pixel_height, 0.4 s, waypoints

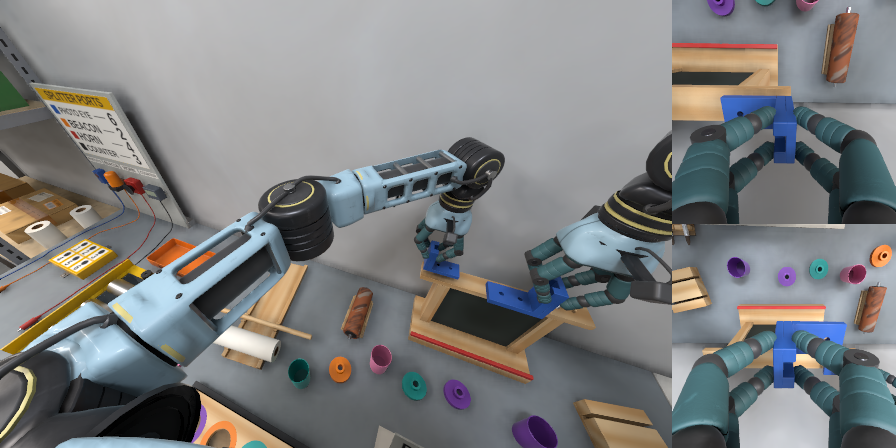R 333 303 190, 0 100 1, -93 0 36, 12, tips 18 -13 130, 19 14 130, -19 14 131, -19 -14 130. L 229 395 353, -1 100 0, -93 -1 37, 12, tips 18 14 131, 19 -14 130, -19 -14 130, -19 14 131. Base. Head 22 41. Camera 700, 0 66 75, 100 0 0

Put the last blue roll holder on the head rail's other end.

R553289396500500500488t500512495i500478489m500477489r500524487 L431253292500500500488t500485494i500524488m500523489r500477490 B500500500
